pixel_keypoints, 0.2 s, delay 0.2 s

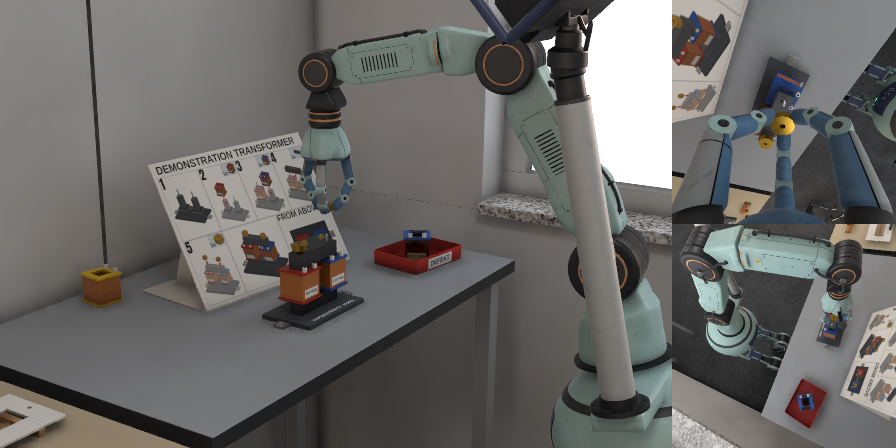R -18 -38 2010, 2 96 28, 76 17 -63, 22, tips 0 -20 146, 15 9 146, -17 9 146. Base. Camera 717, -1 -96 -28

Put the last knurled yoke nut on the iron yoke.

R488387502483479499495481504t500505498i493497497m507497497 B500500500
